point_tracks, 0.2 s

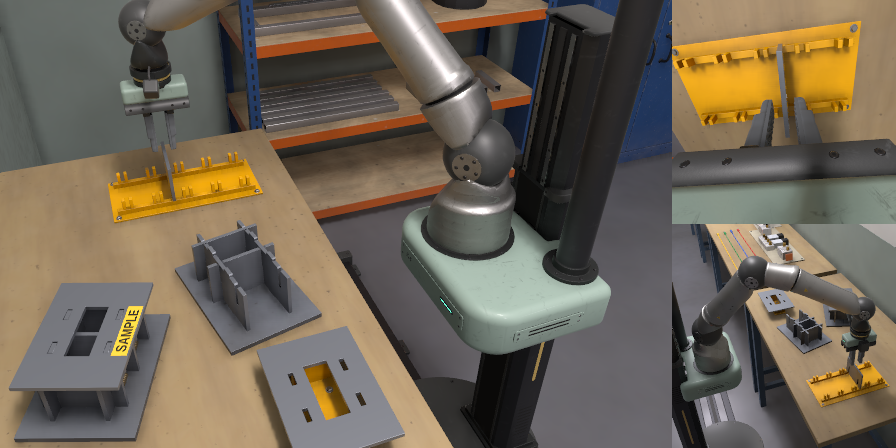R -320 -150 1212, 0 81 58, -95 18 -26, 22. Base. Camera 696, 0 -81 -59
0: (151.9, 80.9, 1.142)
1: (173.7, 140.1, 1.218)
2: (150.8, 143.5, 1.207)
base: (0.000, 0.000, 0.000)

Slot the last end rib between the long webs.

0: (153.9, 92.6, 1.155)
1: (175.4, 150.5, 1.230)
2: (152.7, 153.9, 1.219)
